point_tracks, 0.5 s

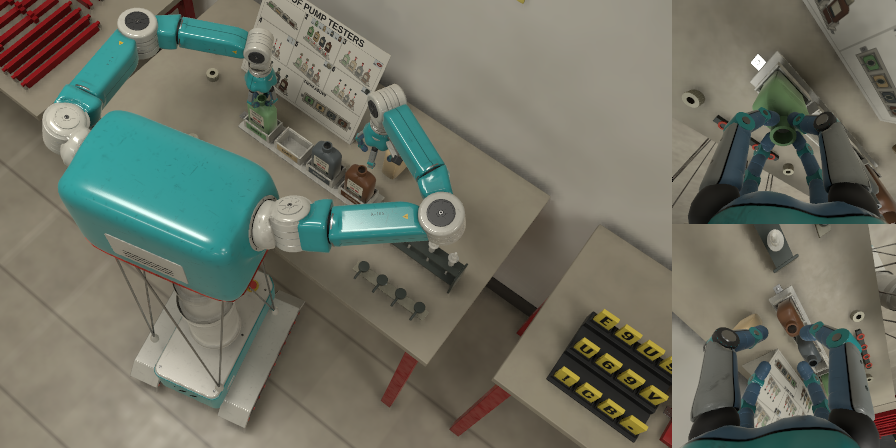R 102 -174 1761, -5 41 91, -92 -38 13, 50, tips 0 -32 123, 32 0 123, 0 32 123, -32 0 123. L -202 -342 1968, -6 45 89, 60 -70 39, 21, tips 0 15 123, 16 0 123, 0 -20 122, -18 0 123. Base. Camera 1796, 4 -42 -91
0: (381.7, 125.4, 1.652)
1: (389.8, 157.1, 1.756)
2: (363.4, 146.6, 1.765)
3: (0.000, -0.032, 0.123)
4: (0.032, 0.000, 0.123)
5: (0.000, 0.032, 0.123)
6: (-0.032, 0.000, 0.123)
10: (259.3, 69.8, 1.861)
11: (265.7, 93.0, 1.976)
12: (256.0, 102.5, 1.960)
13: (0.000, 0.015, 0.123)
14: (0.016, 0.000, 0.123)
15: (0.000, -0.020, 0.122)
16: (-0.018, 0.000, 0.123)
base: (0.000, 0.000, 0.000)

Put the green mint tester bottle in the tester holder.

0: (381.6, 125.6, 1.652)
1: (389.5, 157.1, 1.757)
2: (363.5, 146.8, 1.765)
3: (0.000, -0.030, 0.123)
4: (0.030, 0.000, 0.123)
5: (0.000, 0.030, 0.123)
6: (-0.030, 0.000, 0.123)
10: (259.3, 70.8, 1.864)
11: (263.9, 95.6, 1.976)
12: (257.8, 101.6, 1.966)
13: (0.000, 0.002, 0.116)
14: (-0.002, -0.002, 0.113)
15: (-0.002, 0.001, 0.110)
16: (0.003, -0.002, 0.111)
